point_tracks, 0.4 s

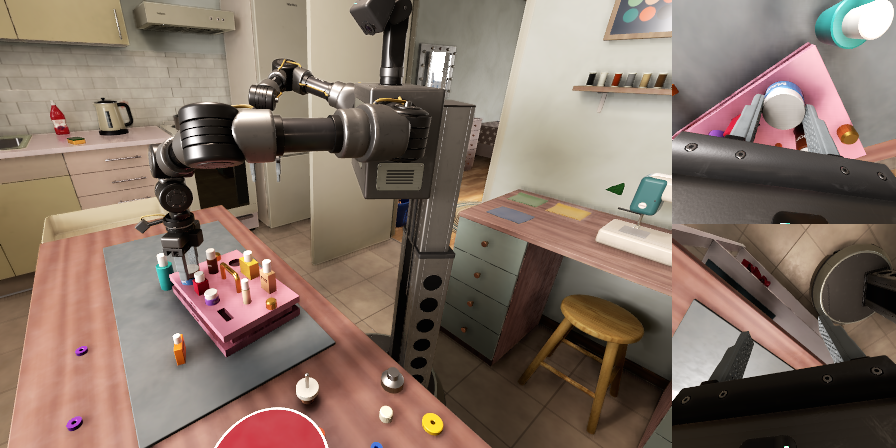R -265 -174 1224, -2 90 43, 100 -1 5, 80. L -383 119 841, -1 91 42, 3 -42 91, 47. Base. Camera 1413, 2 -90 -43
0: (262.9, 145.4, 1.173)
1: (252.1, 177.2, 1.221)
2: (278.7, 177.2, 1.226)
10: (179.8, 227.2, 0.790)
11: (194.0, 261.7, 0.872)
12: (182.5, 275.9, 0.811)
base: (0.000, 0.000, 0.000)

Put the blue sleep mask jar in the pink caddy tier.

0: (262.8, 145.4, 1.172)
1: (252.0, 177.2, 1.221)
2: (278.6, 177.2, 1.226)
10: (179.8, 226.3, 0.789)
11: (195.3, 259.5, 0.877)
12: (181.1, 276.8, 0.803)
